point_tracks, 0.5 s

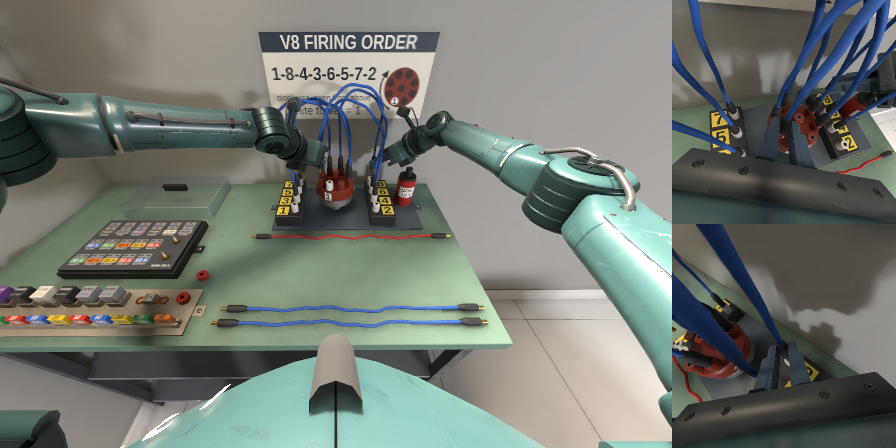R 122 -191 686, -59 14 79, 64 -52 57, 14. L -47 -163 588, 33 0 94, 90 29 -32, 14. Base. Head 0 43. Camera 459, 0 -73 -68
0: (408.3, 144.1, 0.591)
1: (371.8, 162.5, 0.676)
2: (377.8, 158.5, 0.696)
10: (293.7, 146.4, 0.475)
11: (322.6, 162.4, 0.583)
12: (311.3, 159.8, 0.594)
base: (0.000, 0.000, 0.000)
head: (-0.001, 0.751)

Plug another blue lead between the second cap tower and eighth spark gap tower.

0: (406.2, 147.9, 0.600)
1: (371.7, 164.7, 0.690)
2: (375.2, 162.3, 0.701)
10: (295.0, 150.7, 0.485)
11: (320.9, 165.0, 0.595)
12: (314.3, 163.5, 0.602)
